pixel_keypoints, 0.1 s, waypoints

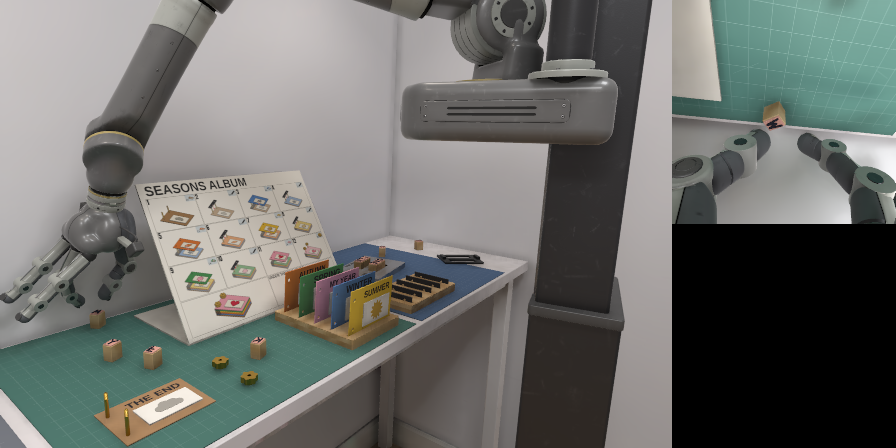R -441 124 861, -30 89 34, -56 12 -82, 25, tips 0 -25 176, 30 125 157, 0 23 178, -30 122 159. Base. Camera 1176, 1 -98 -20

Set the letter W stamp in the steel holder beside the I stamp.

R270518511270599508249607513t500501499i500500500m500500500r500503497 B501500499
